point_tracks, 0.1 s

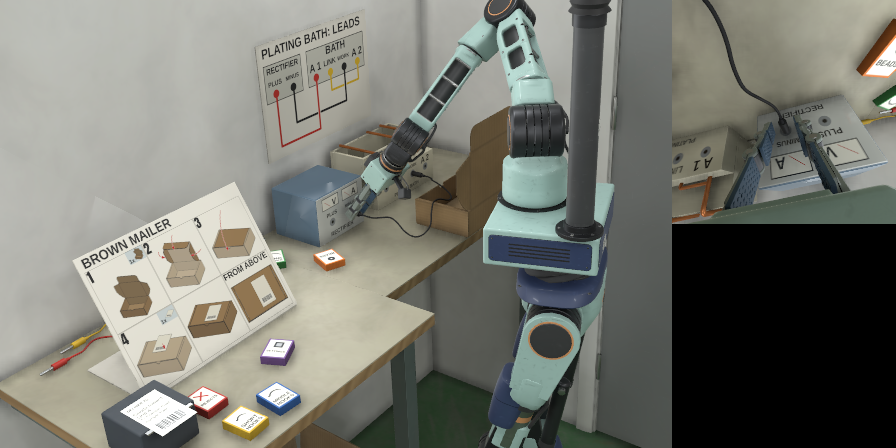R 57 -39 2214, -40 58 71, -64 38 -67, 36. Base. Camera 993, -8 -90 -43
0: (378.6, 178.4, 2.128)
1: (364.5, 203.5, 2.232)
2: (350.7, 211.7, 2.195)
base: (0.000, 0.000, 0.000)

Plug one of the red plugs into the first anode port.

0: (379.9, 175.9, 2.122)
1: (365.7, 201.2, 2.226)
2: (351.9, 209.4, 2.189)
